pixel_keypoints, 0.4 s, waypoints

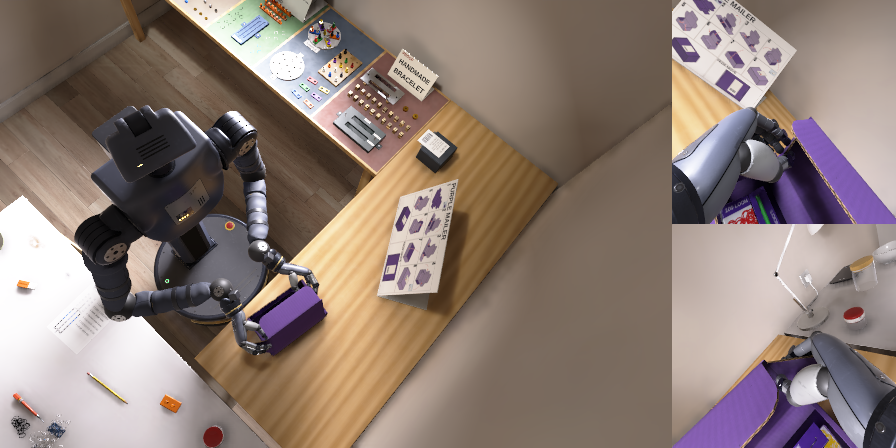R -214 373 1460, 86 39 32, -27 89 -37, 0, tips 15 45 120, 20 57 125, 4 63 125, -12 68 122, -28 57 109. L -94 243 1529, 30 95 1, -93 30 -20, 7, tips 18 -42 122, 21 -66 127, 4 -62 125, -12 -66 120, -27 -59 109. Base. Camera 1683, 10 -35 -93

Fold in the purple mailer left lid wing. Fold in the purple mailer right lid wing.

R401653504436667503435673505t502507498i500490497m500495498r500496499l500499500 L458558504466611504471608503t498491496i500515495m501507497r500500500l500499500
